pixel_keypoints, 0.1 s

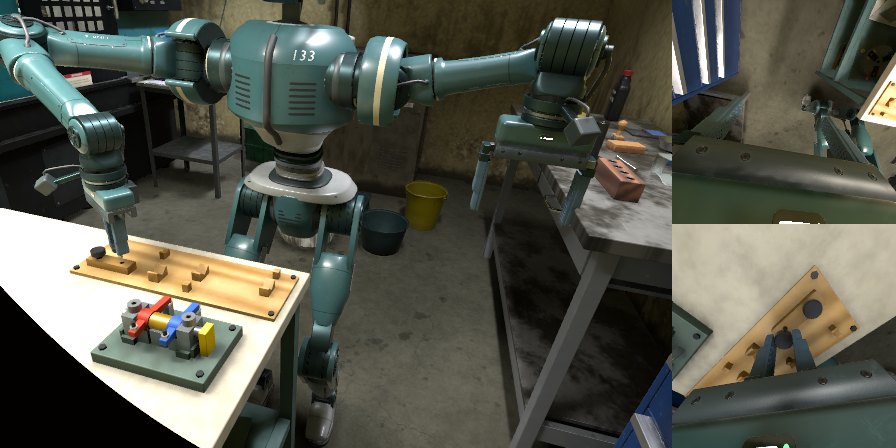R -401 37 766, -7 88 47, -70 -38 60, 23. L 260 -23 585, -7 88 47, -96 -18 19, 110. Base. Camera 488, 7 -88 -47

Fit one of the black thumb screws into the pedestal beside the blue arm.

R273421455291521463281511453 L708348500 B500500500
